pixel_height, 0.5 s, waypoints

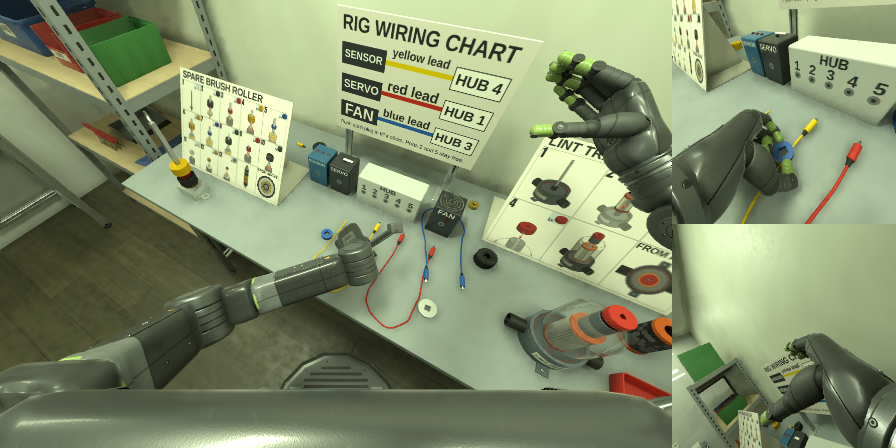R 297 183 346, -89 0 46, 42 -39 82, 96, tips 15 -12 123, 21 106 124, 4 106 125, -13 107 122, -28 104 102. L 83 620 374, 41 88 24, 50 0 -86, 17, tips 17 -24 107, 17 -67 108, 6 -43 69, -10 -40 61, -21 -40 55. Base. Head 0 54. Camera 621, 0 81 58, 100 0 0

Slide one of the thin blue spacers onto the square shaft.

R552095437500500500500 L366236039500499500485t500495498i501507498m500500495r500499495l500499497 B500500500 E499499
